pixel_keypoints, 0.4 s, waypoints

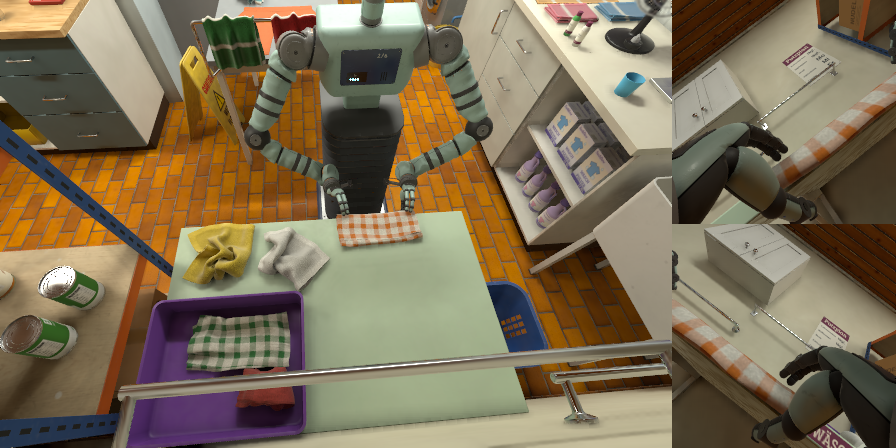R 31 -35 1054, 27 95 -12, 4 -14 -99, 58, tips 13 5 105, 18 76 106, 4 76 105. L 241 -46 1064, -14 98 -14, -4 14 99, 60, tips 13 -4 105, 18 -77 106, 4 -76 105. Base. Camera 1716, 1 -50 -86

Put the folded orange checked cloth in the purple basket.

R499435500507486495509481504t500504500i500497500m500496500 L571430500566482494571476504t500500500i500503500m500502500 B500500500
